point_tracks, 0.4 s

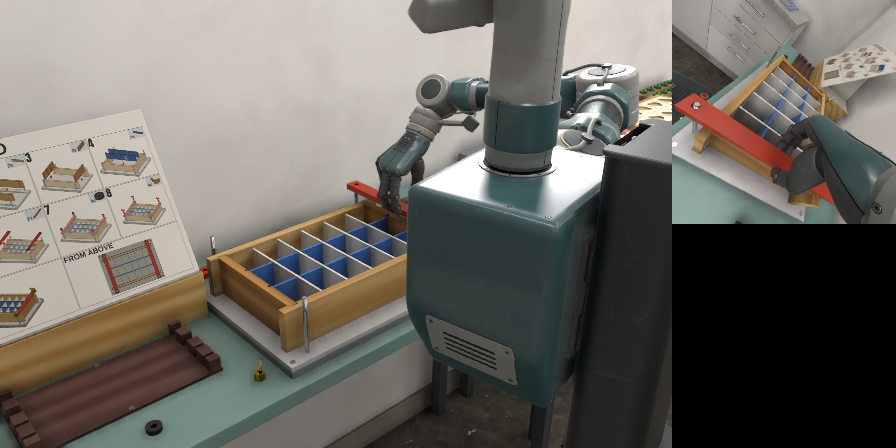R 131 -38 1350, 1 90 44, -78 29 -56, 24, tips 15 26 124, 24 65 125, 6 65 125, -10 43 56, -22 42 51. Base. Camera 660, -3 -90 -43
0: (403.2, 146.2, 1.296)
1: (409.3, 200.8, 1.362)
2: (393.1, 206.9, 1.337)
3: (0.015, 0.026, 0.124)
4: (0.024, 0.065, 0.125)
5: (0.006, 0.065, 0.125)
6: (-0.010, 0.043, 0.056)
7: (-0.022, 0.042, 0.051)
base: (0.000, 0.000, 0.000)

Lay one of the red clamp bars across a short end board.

0: (402.9, 147.0, 1.298)
1: (406.5, 202.5, 1.359)
2: (395.6, 206.6, 1.343)
3: (0.016, 0.034, 0.122)
4: (0.023, 0.062, 0.124)
5: (0.006, 0.060, 0.123)
